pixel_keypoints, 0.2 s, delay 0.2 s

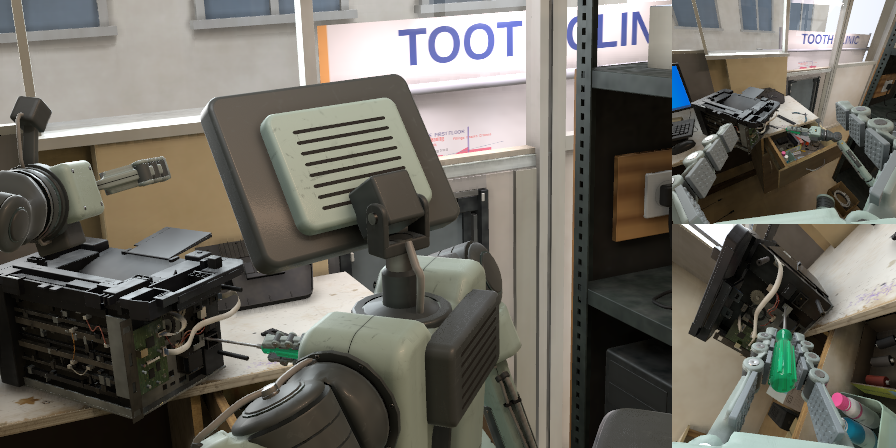R -98 209 1428, -92 0 39, 25 77 59, 20. L -241 -40 900, 15 -14 98, 94 -27 -19, 116. Camera 1399, -6 -96 -26

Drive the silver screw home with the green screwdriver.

R500696506436676511435692498 L218462501329416501217470501
